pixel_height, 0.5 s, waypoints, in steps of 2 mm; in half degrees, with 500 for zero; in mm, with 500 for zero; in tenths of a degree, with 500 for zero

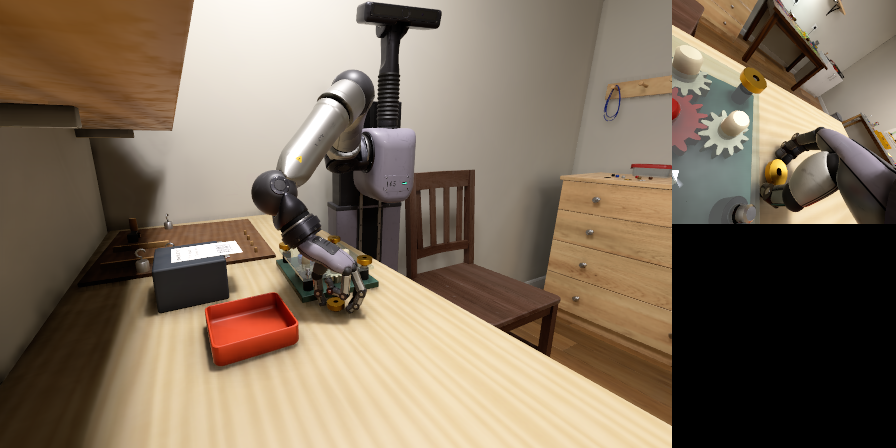R 0 249 459, -1 100 0, 95 0 -30, 35, tips 13 16 104, 20 63 105, 5 63 105, -8 33 55. Base. Camera 1043, 0 25 97, 100 0 0

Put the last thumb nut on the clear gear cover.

R336301397500500500490t500502500i500490500m500495500r500500501
